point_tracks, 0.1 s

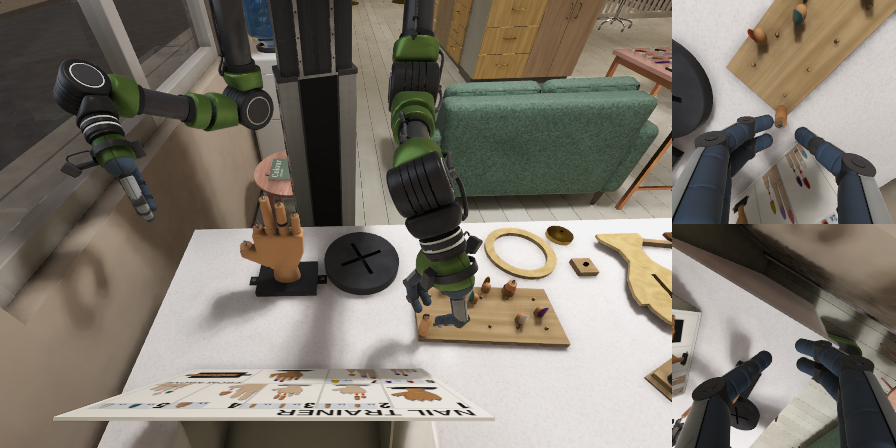R -379 -28 642, 15 82 55, -55 -40 74, 25, tips 0 -22 146, 12 21 147, -12 21 147. L 163 148 549, 3 73 69, 57 55 -61, 23, tips 0 20 145, 12 -20 146, -12 -19 146. Camera 584, -3 -72 -69
0: (113.7, 152.4, 0.576)
1: (146.5, 213.3, 0.625)
2: (144.1, 205.0, 0.659)
3: (0.000, -0.022, 0.146)
4: (0.012, 0.021, 0.147)
5: (-0.012, 0.021, 0.147)
10: (444.7, 265.1, 0.466)
11: (440.3, 318.8, 0.536)
12: (421.3, 300.9, 0.562)
13: (0.000, 0.020, 0.145)
14: (0.012, -0.020, 0.146)
15: (-0.012, -0.019, 0.146)

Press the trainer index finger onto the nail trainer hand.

0: (113.9, 152.4, 0.576)
1: (146.7, 213.3, 0.625)
2: (144.2, 205.0, 0.659)
10: (443.3, 268.4, 0.473)
11: (439.1, 321.2, 0.542)
12: (420.4, 303.3, 0.568)
13: (0.000, 0.021, 0.145)
14: (0.012, -0.019, 0.147)
